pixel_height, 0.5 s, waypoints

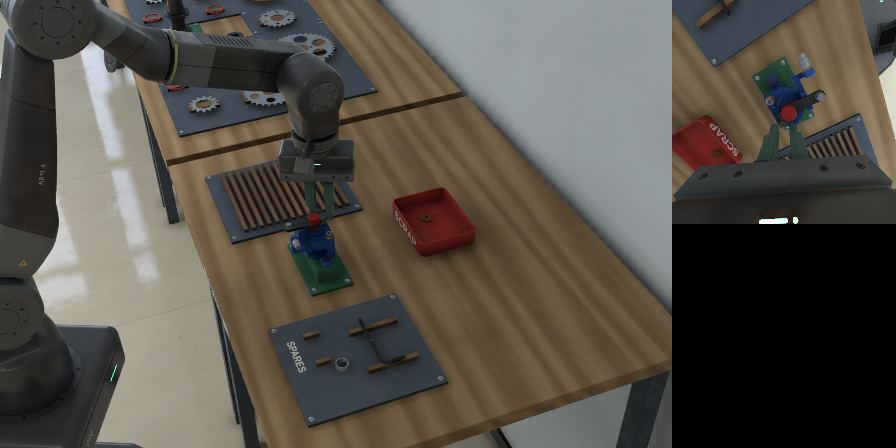R -63 858 1082, 0 100 0, -100 0 8, 14. Base. Camera 941, -3 63 77, 100 5 0

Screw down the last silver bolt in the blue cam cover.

R318210083500464500486 B500500500
